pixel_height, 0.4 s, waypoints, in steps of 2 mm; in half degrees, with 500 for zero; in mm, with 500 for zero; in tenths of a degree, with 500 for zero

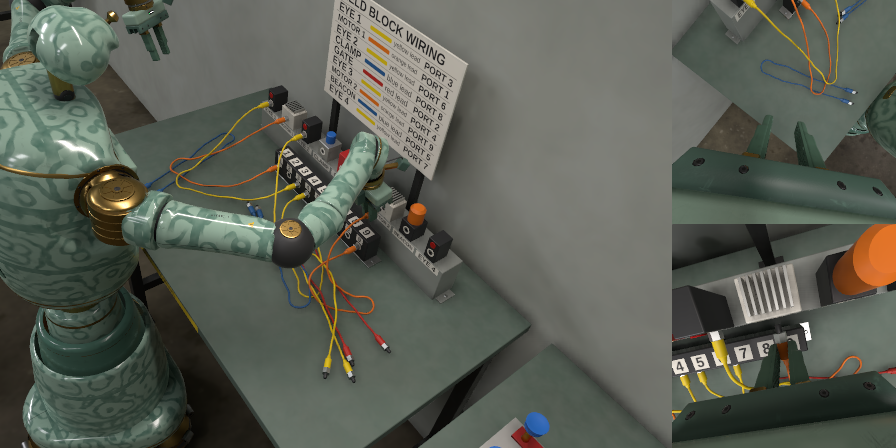R 193 951 976, 17 98 13, 61 0 -79, 13. L -374 822 1384, 31 94 -14, -44 1 -90, 32. Base. Camera 1937, 8 71 70, 99 -12 0

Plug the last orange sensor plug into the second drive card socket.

R374209493500501499487 L159052558 B500500500
